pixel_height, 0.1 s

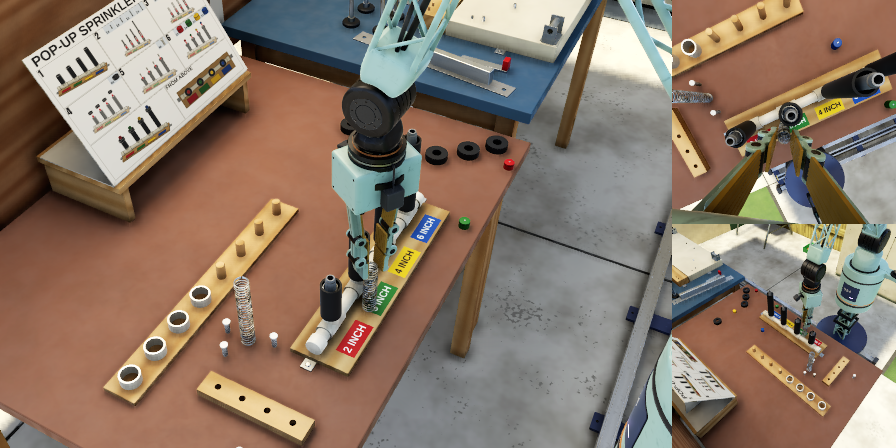R 65 972 923, 0 100 0, 87 0 49, 26. Camera 1109, 0 69 72, 100 0 0

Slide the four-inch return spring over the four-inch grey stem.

R371257142500500500497
